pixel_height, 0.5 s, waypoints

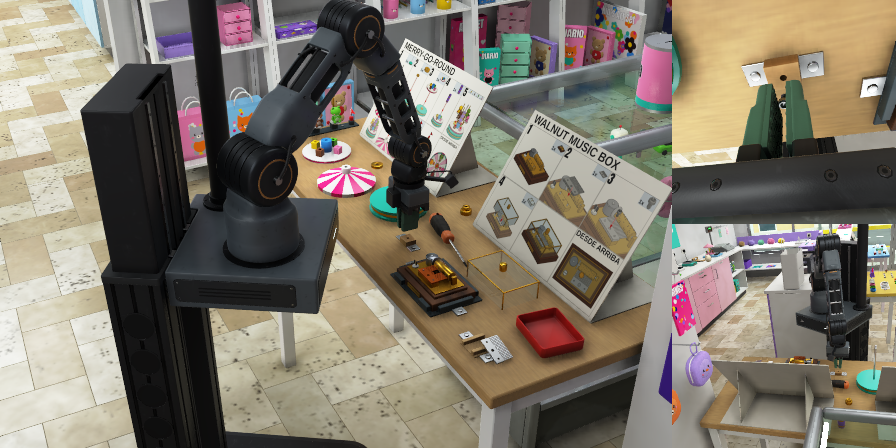R 133 973 1619, -1 100 0, 42 0 -91, 8. Base. Camera 1027, -1 51 86, 100 3 0

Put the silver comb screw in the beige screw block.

R407228037500500500492 B500500500
